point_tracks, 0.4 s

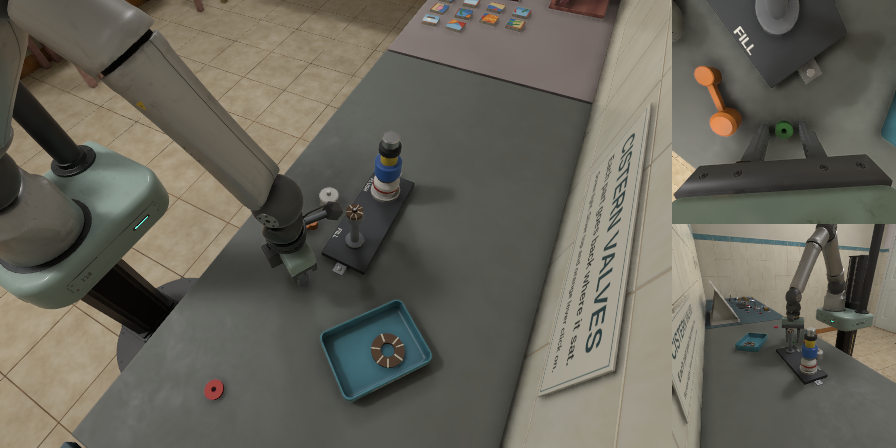R -76 90 704, 4 55 83, 51 71 -49, 43. Camera 646, -4 -55 -83
0: (286.5, 237.2, 0.604)
1: (288.7, 256.9, 0.719)
2: (303.5, 281.6, 0.688)

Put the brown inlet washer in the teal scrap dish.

0: (286.4, 228.3, 0.585)
1: (288.3, 246.7, 0.704)
2: (304.4, 278.7, 0.665)
